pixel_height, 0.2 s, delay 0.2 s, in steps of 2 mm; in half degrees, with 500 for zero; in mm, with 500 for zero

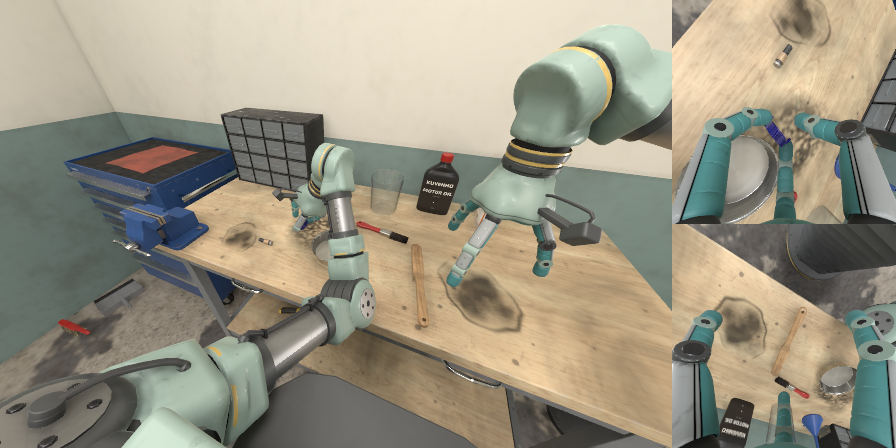R 239 263 265, 0 100 0, -92 0 38, 142, tips 0 -82 147, 71 41 147, -71 41 147. L -104 384 528, -42 85 34, -61 -53 59, 34, tips 0 23 145, 24 -11 146, -24 -11 146. Camera 1396, 0 60 80, 100 0 0

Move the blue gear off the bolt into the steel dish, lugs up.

R481253566500500500500 L325224501524521517485i495501499m505500499
